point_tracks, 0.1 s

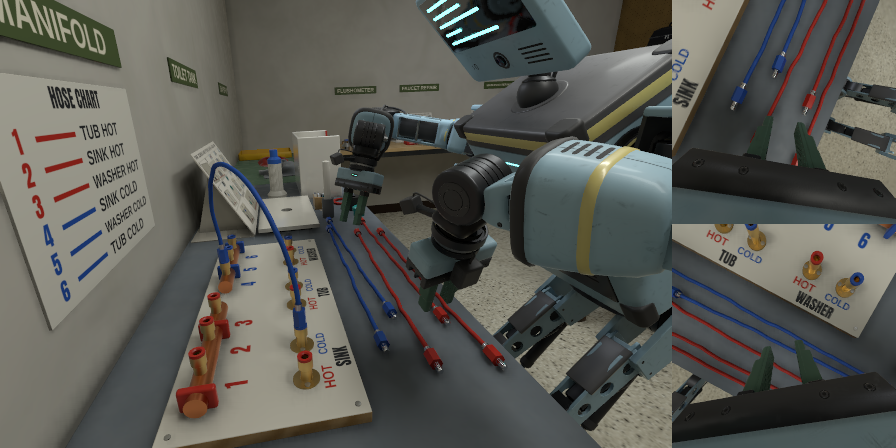R 36 -14 889, -22 97 8, -77 -22 59, 31. L 157 116 555, -2 76 65, 92 -25 31, 31. Base. Camera 380, -4 -95 -32
0: (360.1, 170.5, 0.879)
1: (357.7, 219.8, 0.874)
2: (341.6, 215.5, 0.904)
10: (453.6, 241.9, 0.477)
11: (448.7, 292.2, 0.563)
12: (421.7, 302.3, 0.547)
base: (0.000, 0.000, 0.000)

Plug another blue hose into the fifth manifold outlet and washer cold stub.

0: (351.8, 168.1, 0.912)
1: (353.6, 215.7, 0.920)
2: (337.0, 212.0, 0.945)
10: (434.5, 236.3, 0.497)
11: (441.7, 291.4, 0.572)
12: (414.0, 301.3, 0.559)
